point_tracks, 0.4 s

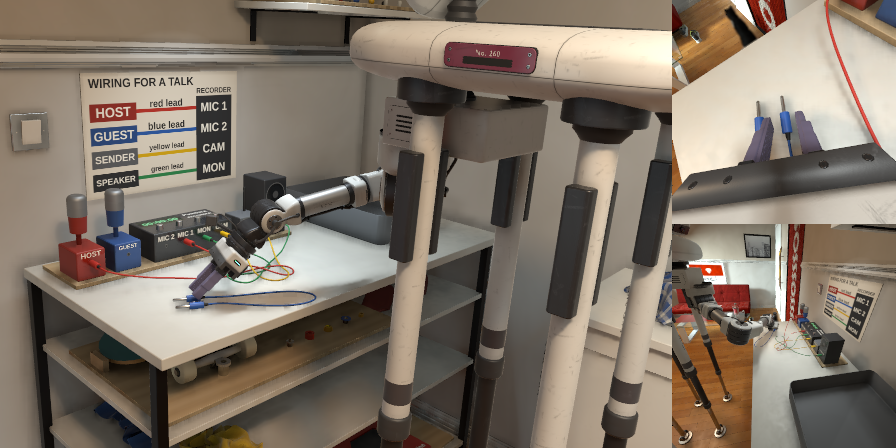R -305 144 1452, -69 72 -7, -37 -27 89, 32. Base. Camera 600, 5 -96 -29
0: (234.6, 249.2, 1.460)
1: (198.4, 292.9, 1.429)
2: (194.0, 284.4, 1.475)
base: (0.000, 0.000, 0.000)

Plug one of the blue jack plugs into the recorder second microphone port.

0: (234.1, 254.3, 1.463)
1: (198.0, 298.0, 1.432)
2: (193.6, 289.3, 1.478)
